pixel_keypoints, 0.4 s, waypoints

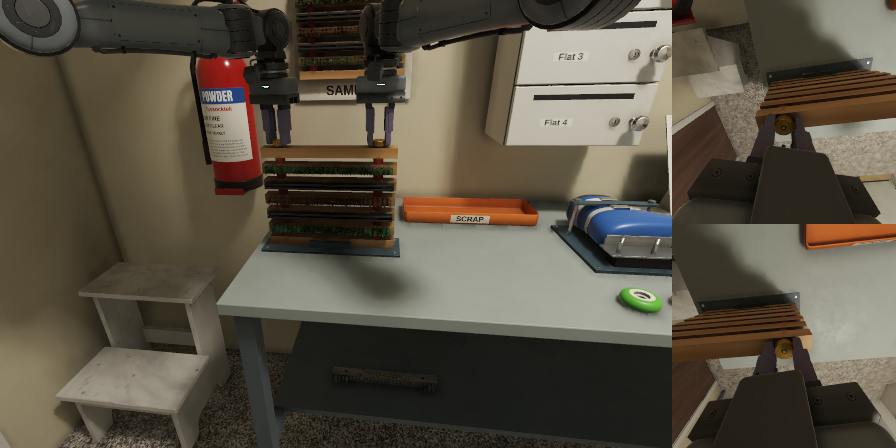R 91 -181 732, 3 91 41, 100 -1 -5, 26. L -127 -188 763, 3 91 42, 90 16 -41, 26. Base. Camera 402, -3 -91 -41

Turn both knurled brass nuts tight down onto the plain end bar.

R543280500537370514546373486 L436283500442373492440369506
